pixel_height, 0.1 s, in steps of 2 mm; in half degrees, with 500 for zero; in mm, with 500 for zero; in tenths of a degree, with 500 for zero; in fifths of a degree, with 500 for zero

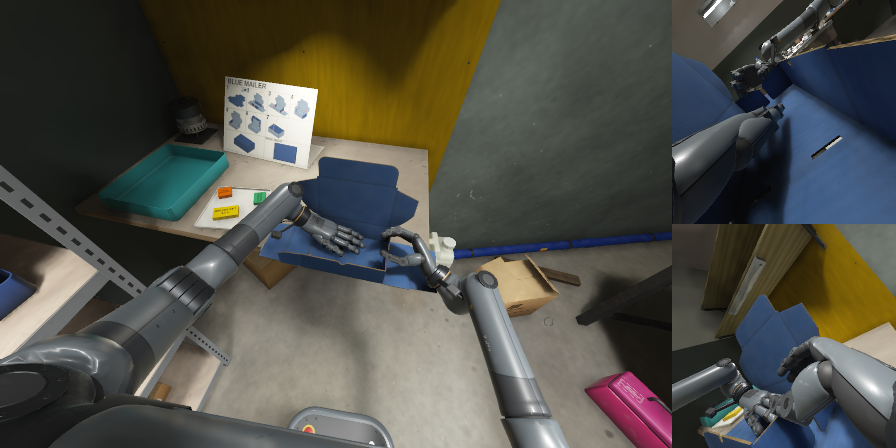R 133 525 397, -97 12 21, 15 -42 90, 31, tips 19 27 122, 26 73 124, 6 75 124, -15 79 121. L -17 639 466, 23 97 -4, -94 23 24, 27, tips 58 -103 74, 33 -142 97, 6 -152 102, -22 -144 97. Base. Head 8 48. Camera 1458, 0 74 67, 100 0 0

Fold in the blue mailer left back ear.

R384246463498499500509t498493501i500501500m500501500r500498500 L329248414500500501487t500500500i500500500m499525520r500500500 B500500500
